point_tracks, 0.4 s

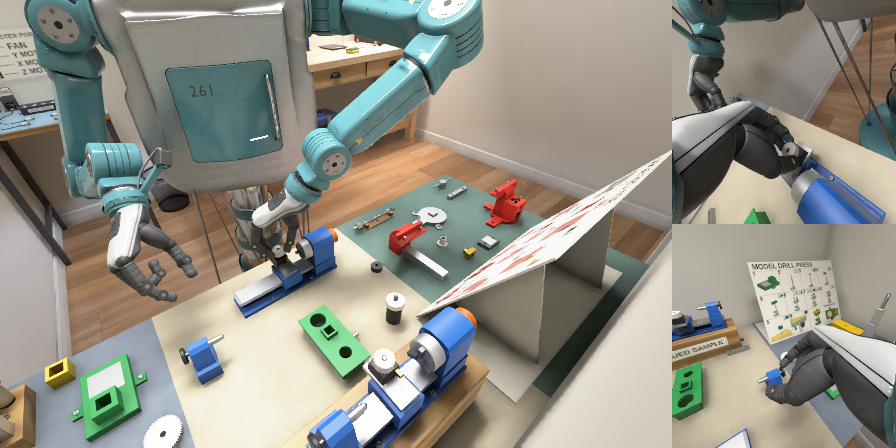R -243 91 488, 65 68 34, -22 60 -77, 20, tips 16 23 125, 15 72 125, 7 44 74. L -115 49 634, 3 80 60, 97 -17 19, 17, tips 15 -31 124, 24 -64 125, 7 -63 126. Base. Camera 503, -3 -80 -61
0: (108.6, 229.6, 0.448)
1: (185.7, 272.2, 0.504)
2: (170.0, 291.4, 0.473)
3: (0.016, 0.023, 0.125)
4: (0.015, 0.072, 0.125)
5: (0.007, 0.044, 0.074)
10: (268.4, 196.7, 0.562)
11: (286.8, 245.6, 0.638)
12: (268.4, 249.1, 0.631)
13: (0.015, -0.031, 0.124)
14: (0.024, -0.064, 0.125)
15: (0.007, -0.063, 0.126)
base: (0.000, 0.000, 0.000)

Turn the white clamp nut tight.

0: (109.1, 229.2, 0.448)
1: (186.0, 271.9, 0.504)
2: (170.3, 291.1, 0.473)
5: (0.006, 0.044, 0.073)
10: (268.6, 196.7, 0.564)
11: (288.3, 244.6, 0.641)
12: (267.8, 249.2, 0.632)
13: (0.015, -0.028, 0.124)
14: (0.024, -0.068, 0.125)
15: (0.007, -0.065, 0.125)
